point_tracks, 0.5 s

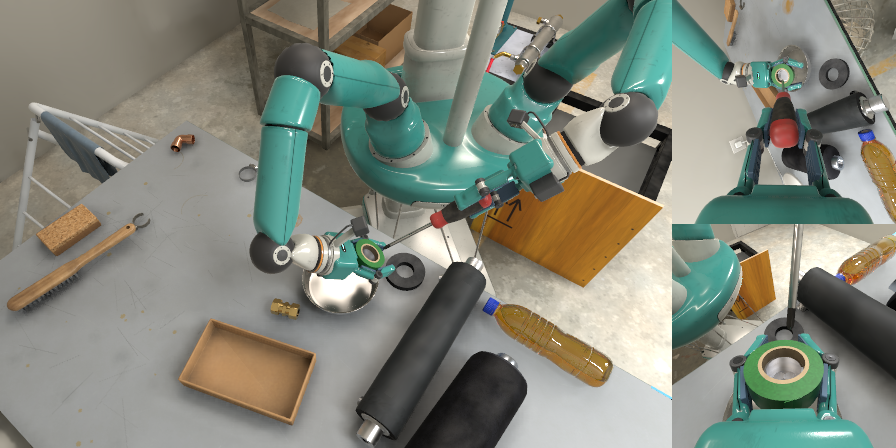R 89 67 842, 82 10 57, 27 80 -54, 51. L 215 -33 711, -74 46 48, 64 31 70, 28. Camera 814, 0 -57 -82
0: (329.7, 254.5, 0.774)
1: (375.8, 243.0, 0.861)
2: (388.2, 274.5, 0.823)
10: (542.8, 163.0, 0.653)
11: (476.3, 207.6, 0.728)
12: (463.2, 197.4, 0.694)

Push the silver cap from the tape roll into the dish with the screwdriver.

0: (321.4, 256.6, 0.796)
1: (376.3, 247.3, 0.862)
2: (383.6, 274.3, 0.827)
10: (523.5, 168.7, 0.691)
11: (457.7, 209.0, 0.750)
12: (452.9, 205.1, 0.735)
